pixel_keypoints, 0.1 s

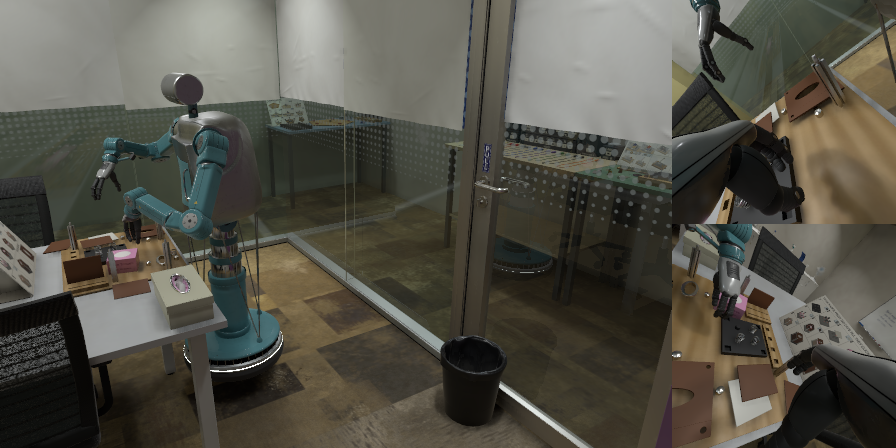R -992 -131 2100, 2 94 33, -27 32 -91, 96, tips 15 -20 119, 21 113 120, 4 114 121. L -803 61 1920, 1 94 33, 74 22 -64, 32, tips 15 -24 124, 24 -70 125, 7 -70 125. Base. Camera 1517, -2 -94 -34

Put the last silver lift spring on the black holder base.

R269414500283449500264459500t500500500i500500500 L308481498315526496311520500t500500500i499501500m500500500
